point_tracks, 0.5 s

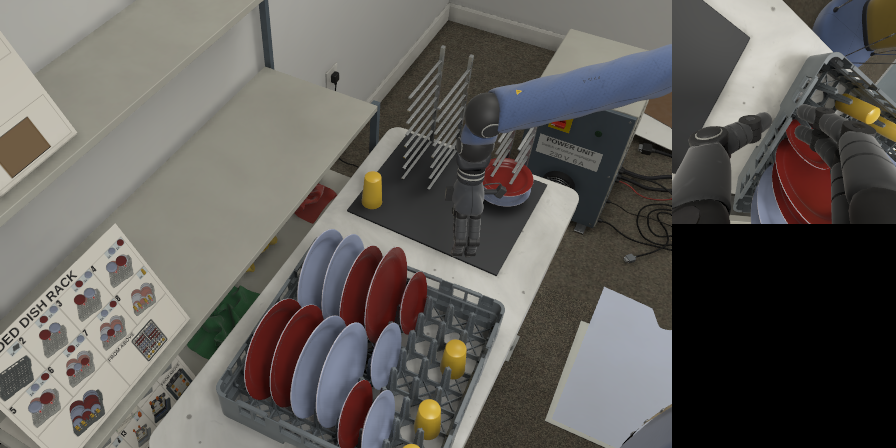R 292 44 1667, -2 81 59, 1 59 -81, 31, tips 0 -28 176, 15 26 178, -15 26 178. Base. Camera 2219, -1 -66 -75
0: (465.9, 199.1, 1.597)
1: (457.7, 235.0, 1.688)
2: (461.0, 248.3, 1.646)
3: (0.000, -0.028, 0.176)
4: (0.015, 0.026, 0.178)
5: (-0.015, 0.026, 0.178)
base: (0.000, 0.000, 0.000)

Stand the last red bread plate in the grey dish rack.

0: (501.6, 183.0, 1.669)
1: (484.0, 222.2, 1.746)
2: (479.1, 229.2, 1.702)
